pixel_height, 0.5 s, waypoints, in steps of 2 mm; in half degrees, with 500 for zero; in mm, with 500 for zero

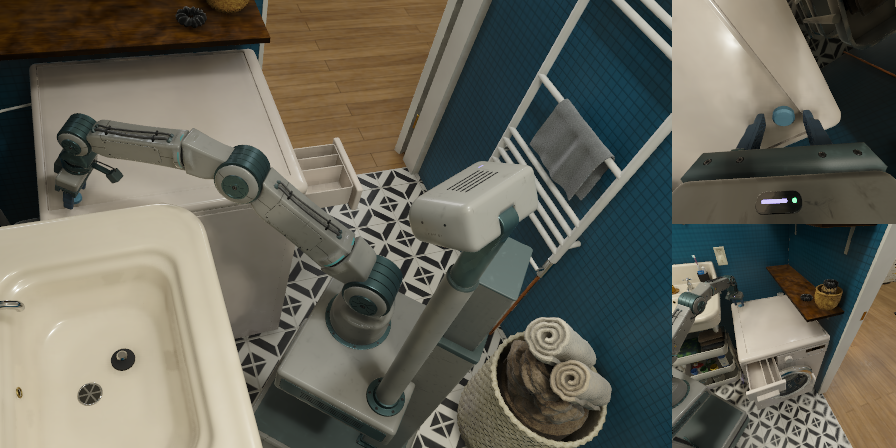R -430 1143 882, -23 97 5, -18 1 -98, 54. Camera 2016, 14 79 60, 99 -17 0

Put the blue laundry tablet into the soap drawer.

R074195434500500501476
